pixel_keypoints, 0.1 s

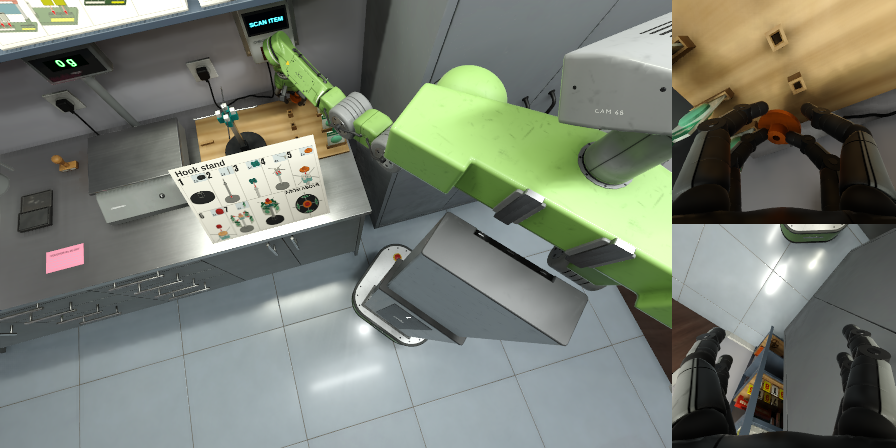R 849 -218 988, 2 31 95, -81 -55 20, 126, tips 18 -74 147, 18 74 147, -18 74 147, -18 -74 147. L -156 -472 1156, 4 16 99, -98 -20 8, 35, tips 18 26 147, 18 -25 147, -18 -25 148, -18 9 143. Base. Camera 1032, -2 -31 -95

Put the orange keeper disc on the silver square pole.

R796364500785414500741380500 L449280456446311459464310462t500500500i500500500m500509498r500492497 B500500500
